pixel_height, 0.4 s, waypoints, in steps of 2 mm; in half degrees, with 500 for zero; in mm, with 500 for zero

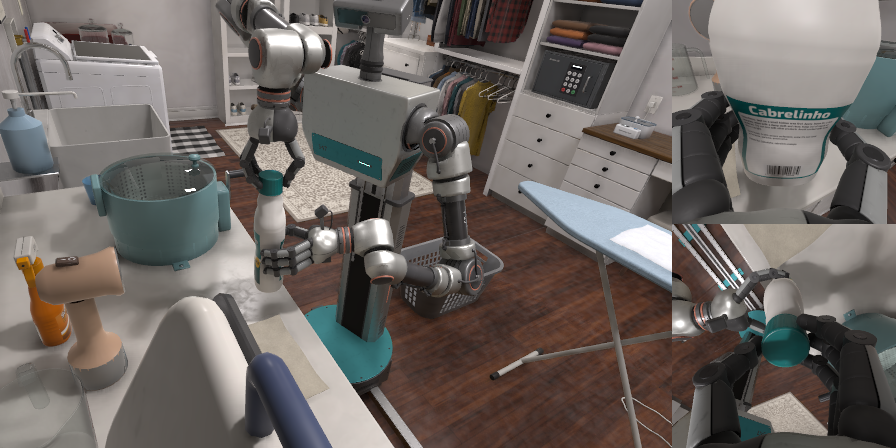R -97 354 734, -1 100 -1, -100 -1 -4, 42, tips 0 -29 145, 23 22 145, 0 31 146, -23 19 144. L -97 518 732, -99 12 -10, -10 0 99, 89, tips 0 56 146, 23 -52 147, 0 -50 147, -23 -55 147. Camera 1570, 5 52 85, 100 -9 0

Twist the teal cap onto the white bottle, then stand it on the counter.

R271178607499556500485t500530489i500485495m500471490r500490497 L270245527500500500485t500464497i500523499m500521499r500522500
